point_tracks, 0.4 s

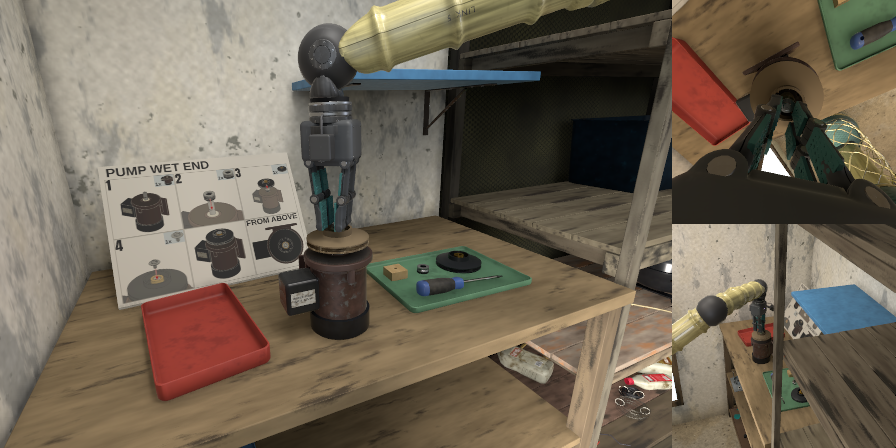R -3 -13 579, 3 95 30, 94 7 -34, 17. Camera 365, -3 -95 -30
0: (330.4, 138.1, 0.544)
1: (322.2, 214.4, 0.585)
2: (344.0, 215.9, 0.573)

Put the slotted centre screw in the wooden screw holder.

0: (325.6, 139.4, 0.550)
1: (322.8, 212.9, 0.601)
2: (333.8, 218.2, 0.570)
